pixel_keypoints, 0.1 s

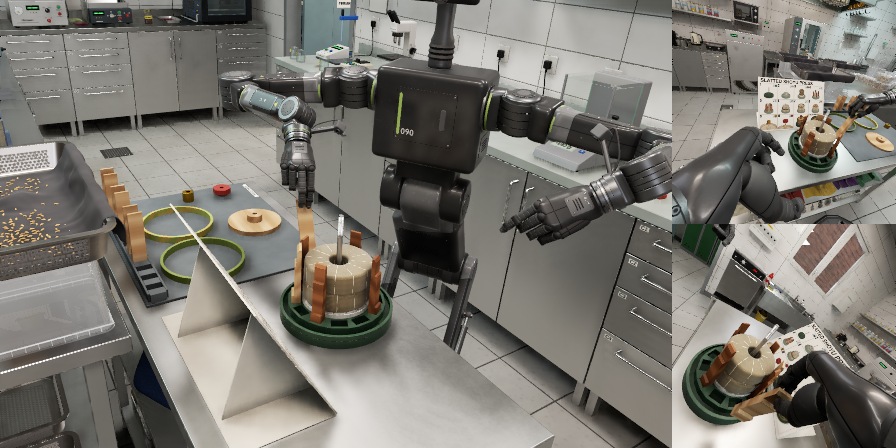R -72 -51 1273, -3 98 18, 12 18 -98, 4, tips 14 38 124, 23 56 126, 6 57 125, -10 42 56, -22 42 51. L 344 -1 1041, -43 35 83, 83 -21 52, 43, tips 15 -7 124, 15 -86 125, 6 -44 74, -10 -40 66, -22 -39 59. Base. Camera 741, 5 -89 -45

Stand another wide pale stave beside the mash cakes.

R490391506489469500489470505t503521491i498487495m499490495r500499501l500500500 L732460500692492499672502502t500500500i500500500m500500500r500500500l500500500 B500500500
